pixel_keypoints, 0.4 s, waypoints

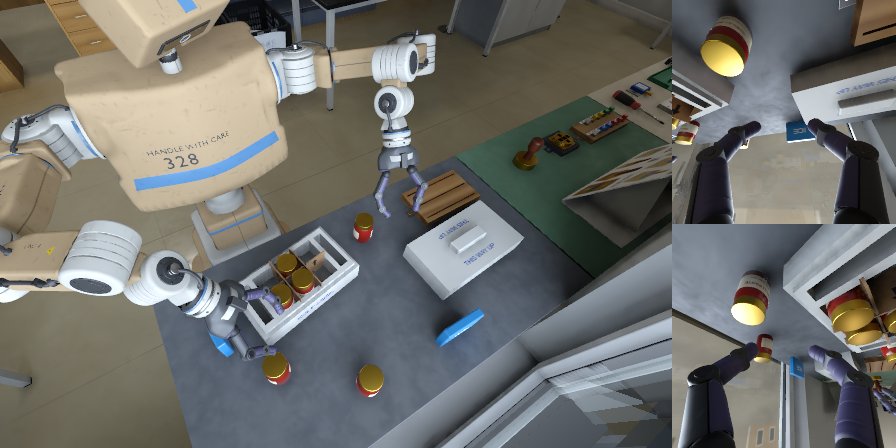R -116 196 602, 57 51 64, 9 -82 57, 58, tips 0 -38 146, 0 37 146. L 152 -36 751, 14 93 35, 96 -20 17, 55, tips 0 36 146, 0 -35 146. Base. Camera 741, 2 -57 -82

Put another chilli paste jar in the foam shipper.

R385674483431739481441668488t500500500i500500500 L560399501579471501548481500t500500500i500500500 B500500500
